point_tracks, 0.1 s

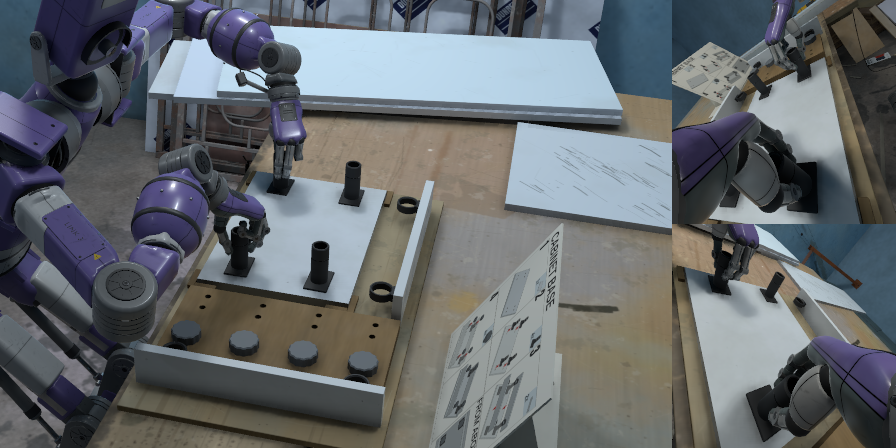R -174 39 1902, -5 84 55, 88 -22 41, 23, tips 15 26 124, 24 64 125, 7 64 125, -10 43 56. L -110 -114 2149, -3 84 54, -25 -53 81, 23, tips 18 -25 124, 27 -62 125, 12 -64 125, -10 -43 57. Base. Camera 1941, 5 -84 -55
0: (239.0, 188.0, 1.836)
1: (228.2, 247.3, 1.893)
2: (250.0, 241.9, 1.911)
3: (0.015, 0.026, 0.124)
4: (0.024, 0.064, 0.125)
5: (0.007, 0.064, 0.125)
6: (-0.010, 0.043, 0.056)
10: (282.0, 115.0, 2.084)
11: (279.4, 162.3, 2.167)
12: (283.8, 172.6, 2.132)
13: (0.018, -0.025, 0.124)
14: (0.027, -0.062, 0.125)
15: (0.012, -0.064, 0.125)
16: (-0.010, -0.043, 0.057)
base: (0.000, 0.000, 0.000)

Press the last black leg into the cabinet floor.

0: (239.3, 188.6, 1.837)
1: (232.3, 246.9, 1.896)
2: (246.5, 243.4, 1.908)
3: (0.020, 0.070, 0.102)
4: (0.020, 0.040, 0.115)
5: (0.005, 0.041, 0.113)
10: (281.3, 121.7, 2.092)
11: (278.9, 170.2, 2.169)
12: (281.7, 177.0, 2.146)
13: (0.021, -0.070, 0.101)
14: (0.020, -0.040, 0.116)
15: (0.005, -0.041, 0.114)
